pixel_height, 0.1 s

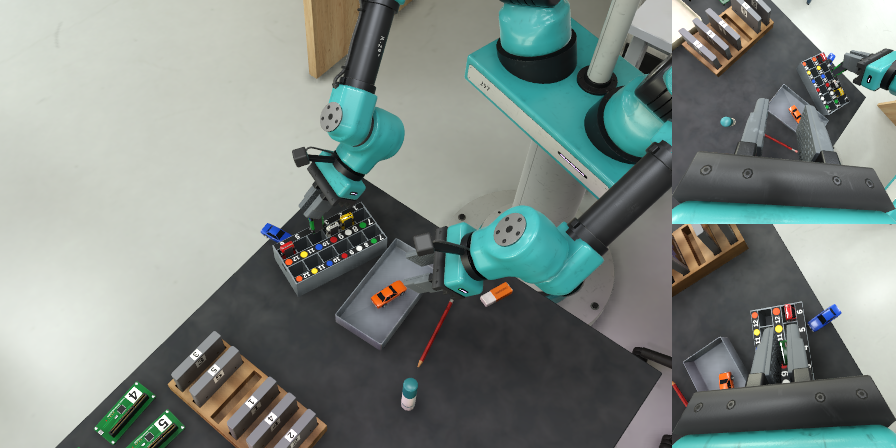R -78 1171 791, -61 71 -34, -49 0 87, 10. L 94 1015 567, -71 68 17, 13 -11 99, 33. Camera 1332, -2 84 54, 100 3 0

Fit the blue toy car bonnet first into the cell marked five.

R312208157499499501490 L418271317
